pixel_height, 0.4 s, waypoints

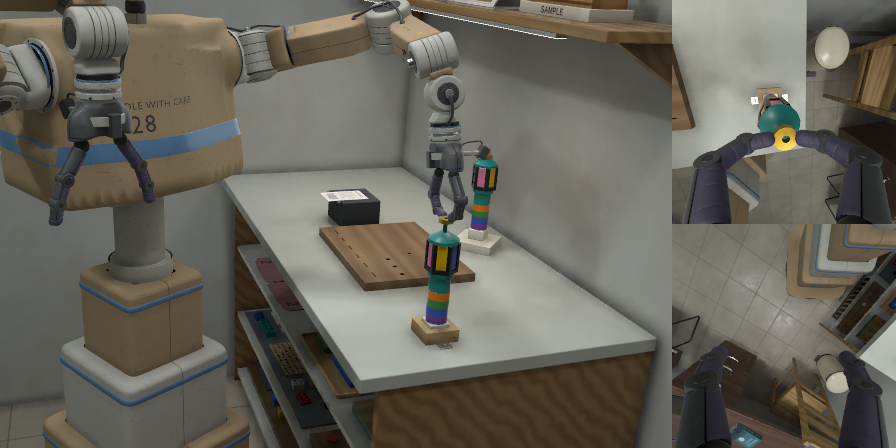R -309 347 1017, 0 100 0, 66 0 75, 126, tips 0 -74 146, 0 74 147. L 229 462 1342, 9 98 -17, 31 -19 -93, 20, tips 0 20 130, 0 -17 131. Base. Camera 701, 2 34 94, 100 -5 0

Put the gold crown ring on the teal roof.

R104203353 L445223232500500500485t500493497i500509496 B500500500
